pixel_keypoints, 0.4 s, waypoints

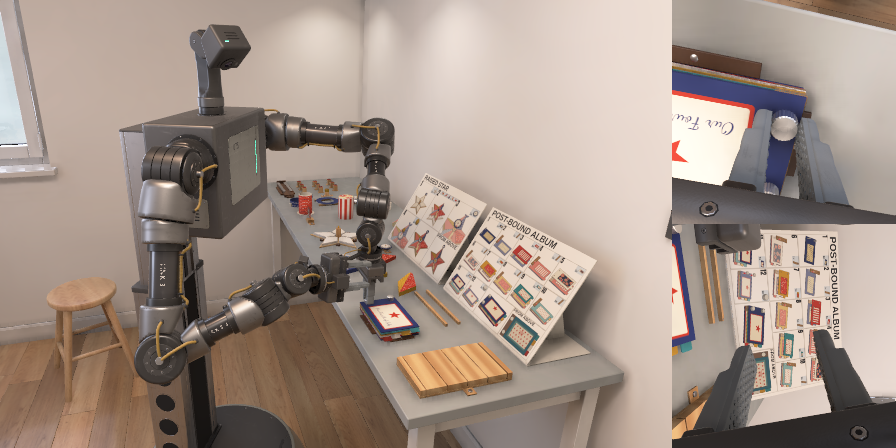R 71 125 1226, 83 -3 56, 9 -98 -18, 43. L 94 214 1430, -1 94 34, -27 -33 90, 19. Base. Camera 731, 1 -94 -34

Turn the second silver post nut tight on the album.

R487579500 L533552500531603498531612502 B500500500
